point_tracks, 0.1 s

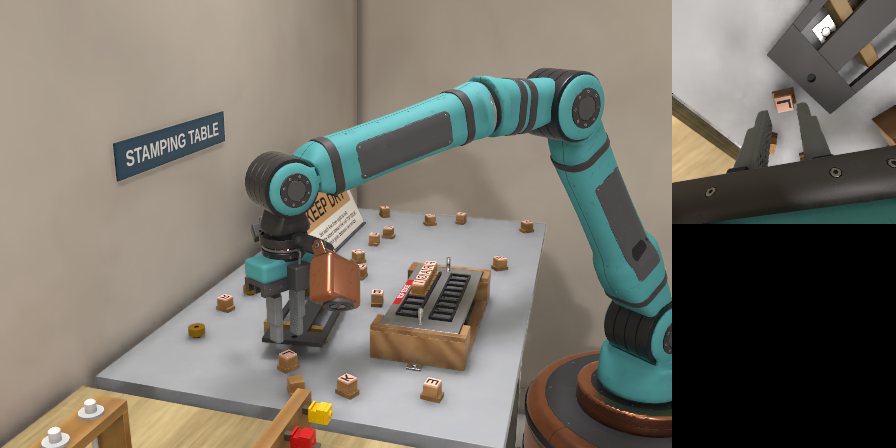R -74 159 1067, 1 96 29, 73 -20 66, 28. Camera 527, -1 -96 -29
0: (283.0, 253.6, 1.033)
1: (273.0, 334.4, 1.051)
2: (297.6, 324.7, 1.083)

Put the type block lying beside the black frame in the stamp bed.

0: (283.8, 259.2, 1.035)
1: (273.8, 339.7, 1.054)
2: (298.3, 329.9, 1.085)
